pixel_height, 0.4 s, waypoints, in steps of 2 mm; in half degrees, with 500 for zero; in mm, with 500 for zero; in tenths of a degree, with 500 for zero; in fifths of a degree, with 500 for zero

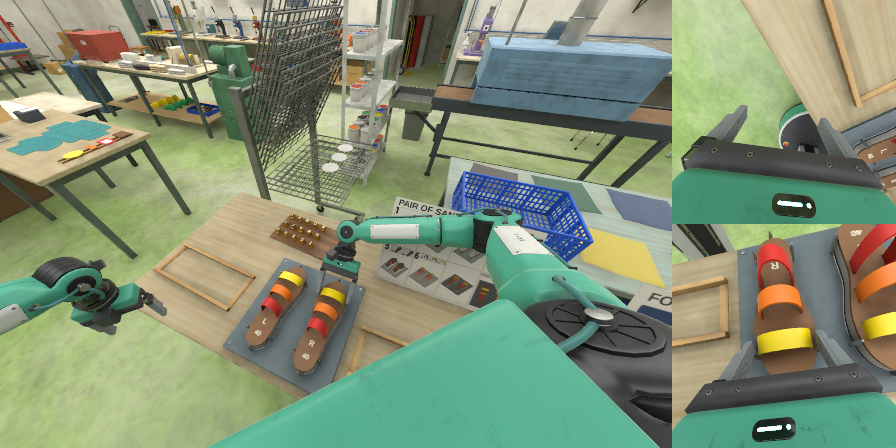R -6 670 338, -25 76 -60, -92 0 38, 90. L -517 596 226, 0 100 0, 91 0 41, 105. Base. Head -23 46. Camera 1527, 0 72 69, 100 0 0

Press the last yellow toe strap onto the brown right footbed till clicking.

R336284454501500499515 L137319466 B500500500
